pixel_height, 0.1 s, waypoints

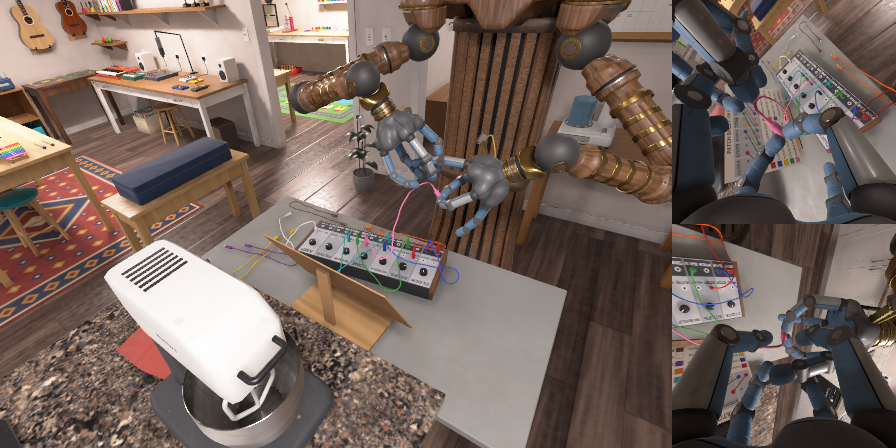R 192 451 804, 52 82 -26, 19 -41 -89, 52, tips 0 -36 179, 36 0 179, 0 36 179, -36 0 178. L 231 518 785, -73 57 37, 46 0 89, 3, tips 0 11 163, 115 0 177, 0 -11 163, -115 0 177. Base. Camera 879, -5 59 80, 100 9 0

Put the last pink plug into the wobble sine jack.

R433187391499499502501t500499500i501500500m500500500r500500500 L439198361500500500497t500476477i502500499m500536460r498500499 B500500500
